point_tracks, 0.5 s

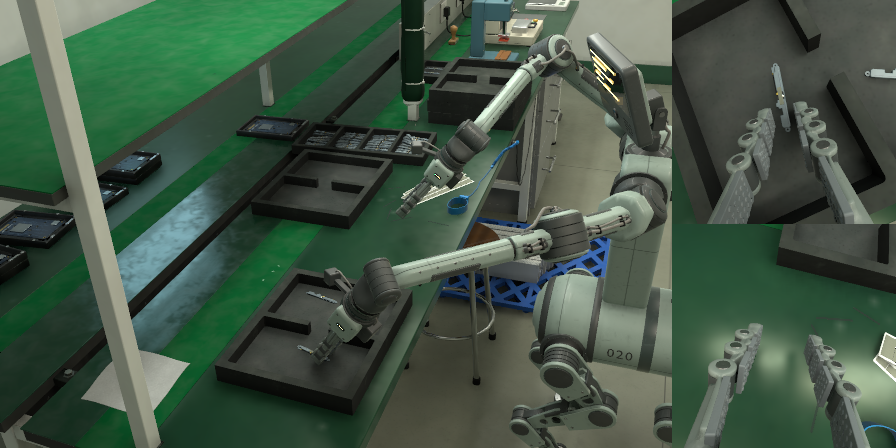R 171 -46 1762, -52 59 61, 38 -48 79, 46. L -19 236 1379, -39 58 72, 61 -42 67, 22. Camera 927, -6 -86 -50
0: (437.2, 171.7, 1.688)
1: (402.4, 210.2, 1.735)
2: (410.7, 197.4, 1.788)
10: (350.5, 317.9, 1.293)
11: (331.7, 343.2, 1.393)
12: (317.7, 355.4, 1.365)

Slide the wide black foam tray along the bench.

0: (437.2, 171.7, 1.688)
1: (402.4, 210.2, 1.735)
2: (410.7, 197.3, 1.788)
10: (361.5, 315.1, 1.234)
11: (334.5, 334.6, 1.340)
12: (315.5, 356.0, 1.291)
